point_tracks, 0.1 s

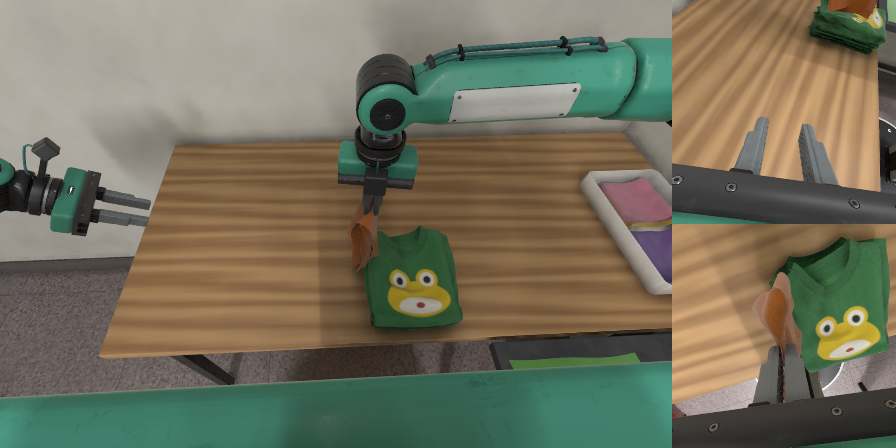R 61 -30 550, 1 60 80, 99 9 -8, 3. L -367 -22 604, 80 18 57, 23 79 -57, 30. Base. Head -3 54. Camera 1419, 0 -58 -81
0: (377.3, 151.5, 0.454)
1: (363.7, 205.0, 0.551)
2: (377.4, 206.3, 0.549)
10: (58.5, 196.7, 0.535)
11: (139.2, 221.8, 0.590)
12: (142.3, 201.3, 0.619)
base: (0.000, 0.000, 0.000)
head: (-0.050, 0.947)

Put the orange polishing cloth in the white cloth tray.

0: (405.8, 148.9, 0.458)
1: (388.5, 204.1, 0.553)
2: (400.1, 205.2, 0.551)
10: (58.5, 196.8, 0.535)
11: (139.2, 221.9, 0.590)
12: (142.3, 201.4, 0.619)
